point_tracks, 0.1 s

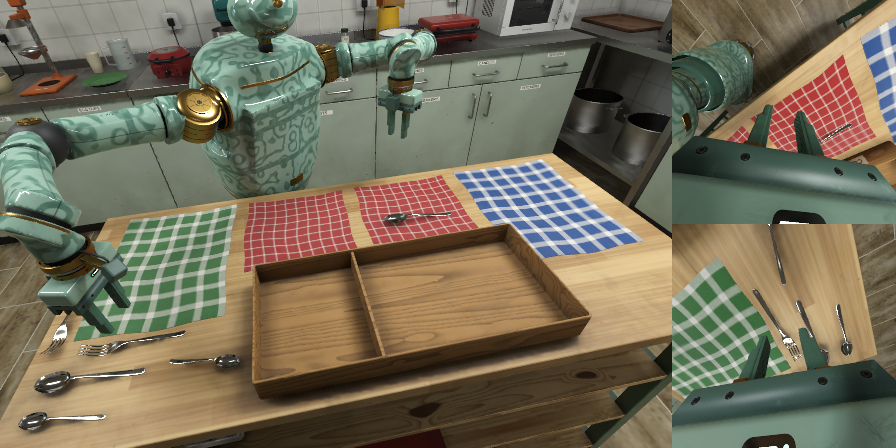R -380 154 605, 7 77 64, -9 64 -76, 41. L 177 -265 1014, 5 77 63, 77 37 -52, 31. Base. Camera 606, -6 -77 -63
0: (74.6, 264.6, 0.528)
1: (122.5, 298.7, 0.628)
2: (102.2, 328.6, 0.581)
10: (399.2, 88.4, 0.938)
11: (404.4, 133.0, 1.001)
12: (389.0, 128.7, 1.028)
base: (0.000, 0.000, 0.000)

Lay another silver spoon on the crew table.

0: (60.8, 289.2, 0.526)
1: (108.0, 320.7, 0.624)
2: (91.9, 350.5, 0.580)
10: (403.3, 86.2, 0.945)
11: (408.4, 130.6, 1.007)
12: (392.6, 126.3, 1.035)
